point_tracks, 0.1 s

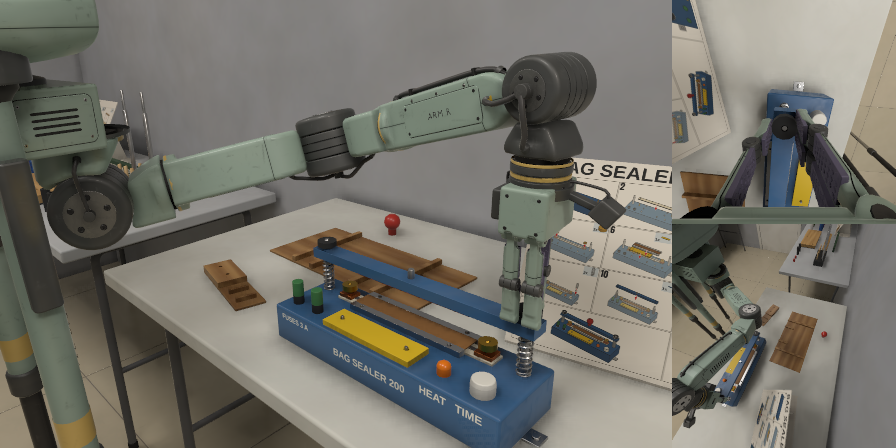R 225 93 629, 4 94 34, -66 28 -69, 29. Base. Camera 462, -4 -94 -33
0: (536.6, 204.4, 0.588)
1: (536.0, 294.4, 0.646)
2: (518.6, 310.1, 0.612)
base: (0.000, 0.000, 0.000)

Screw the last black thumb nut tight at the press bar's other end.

0: (536.9, 203.2, 0.589)
1: (538.5, 292.1, 0.649)
2: (517.6, 310.9, 0.608)
